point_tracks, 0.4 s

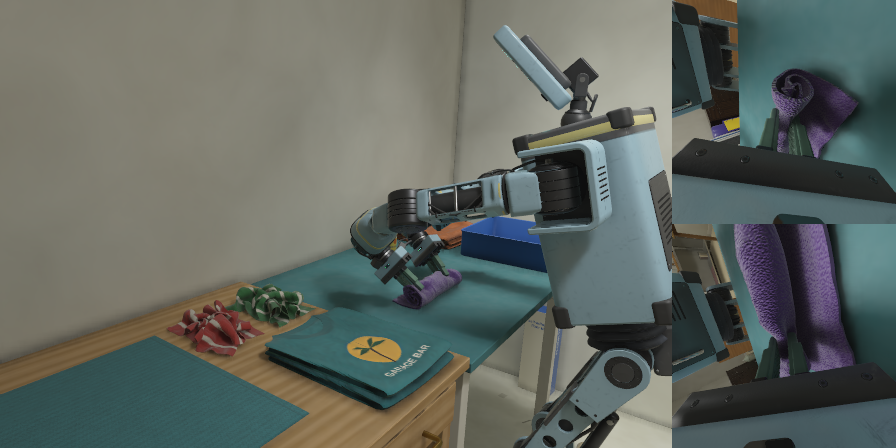R 338 161 1645, 46 76 -46, -51 65 57, 12. L 237 189 1519, 71 69 -15, -51 65 56, 14. Base. Camera 1381, 2 -97 -24
0: (421.6, 244.1, 1.700)
1: (444.9, 270.8, 1.635)
2: (438.6, 276.8, 1.654)
10: (386.4, 258.8, 1.537)
11: (412.5, 291.0, 1.529)
12: (419.5, 284.3, 1.510)
base: (0.000, 0.000, 0.000)

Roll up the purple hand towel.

0: (415.1, 245.7, 1.716)
1: (438.3, 271.7, 1.651)
2: (433.2, 277.0, 1.666)
10: (379.7, 260.6, 1.553)
11: (407.1, 291.1, 1.540)
12: (412.4, 285.6, 1.525)
